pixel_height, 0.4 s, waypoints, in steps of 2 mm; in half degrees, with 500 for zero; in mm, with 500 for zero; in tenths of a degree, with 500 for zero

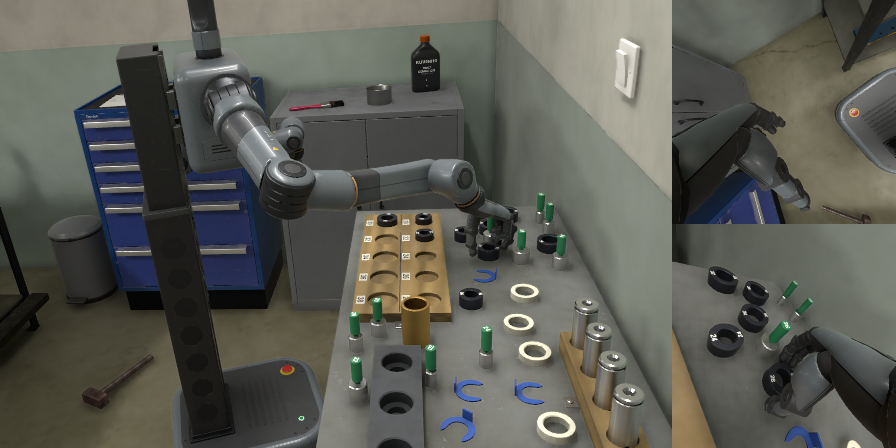R 292 666 1262, 1 100 0, 91 -1 41, 59, tips 17 8 124, 27 83 125, 6 84 125, -13 40 66. L -217 767 1884, -63 78 -7, -75 -62 -24, 96, tips 17 13 122, 29 -106 123, 6 -107 125, -18 -107 121. Base. Camera 1543, -3 42 91, 100 8 0

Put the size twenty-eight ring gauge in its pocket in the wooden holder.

R487246436500500500486t500507500i500492500m500492500r500500500 L286196388 B500500500
